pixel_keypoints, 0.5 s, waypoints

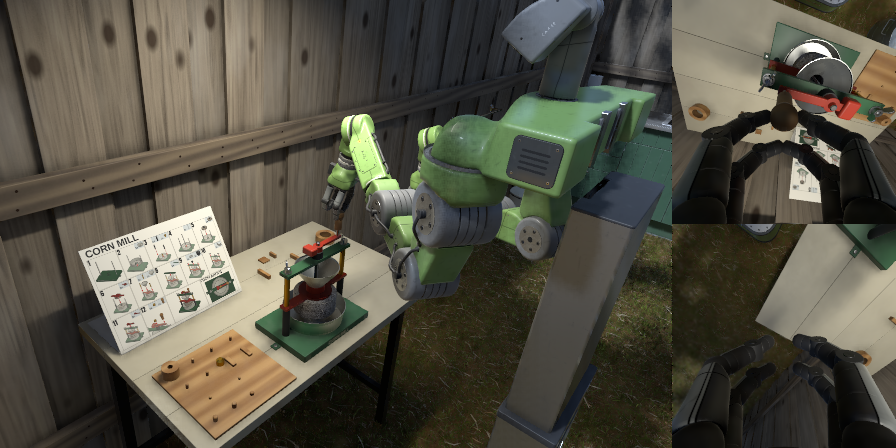R 273 -41 1524, -6 81 58, -99 -12 7, 19, tips 18 -18 146, 18 18 146, -18 18 146, -18 -18 146. L -6 -40 1351, -25 81 53, -43 40 -81, 25, tips 19 20 146, 18 -21 146, -18 -7 142, -18 5 141. Base. Camera 932, 7 -89 -46

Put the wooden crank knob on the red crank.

R588432500589481499574479500t500500500i500500500m500500500r500500500 L509426501496482505500476496t500483493i498525489m500508496r500491496 B500500500
